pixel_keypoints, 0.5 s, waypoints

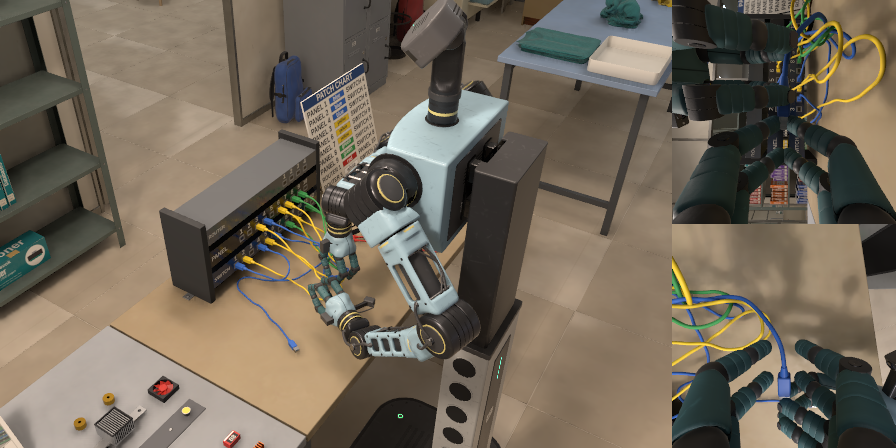R 8 126 1702, -1 81 59, 58 48 -66, 22, tips 19 -19 131, 19 19 131, -19 19 131, -19 -19 131. L -44 157 1671, -53 -50 69, 0 81 59, 1, tips 19 8 131, 19 -9 131, -19 -4 130, -19 5 130. Base. Camera 1219, 0 -81 -59

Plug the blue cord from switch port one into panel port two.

R502517501499569498505577504t500507500i500491500m500491500r500507500 L507635500482595499482590501t500471482i500543460m500538466r500462465 B500500500
